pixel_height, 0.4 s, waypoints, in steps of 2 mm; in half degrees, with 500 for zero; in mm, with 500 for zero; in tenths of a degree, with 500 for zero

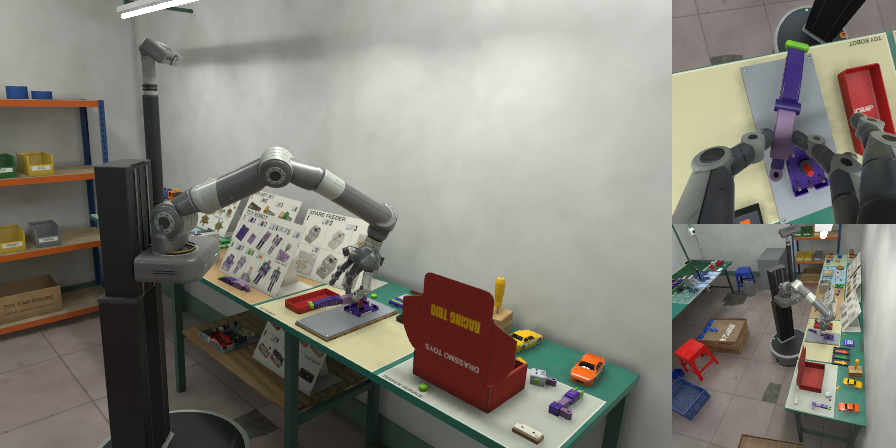R 72 644 1610, -35 94 -7, -42 -9 90, 20, tips 0 -24 175, 30 95 176, 0 18 177, -30 95 176. Base. Camera 1558, 1 24 97, 100 -3 0

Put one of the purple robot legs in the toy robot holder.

R349296448499467500485t500523491i500500500m500467483r500500500 B500500500
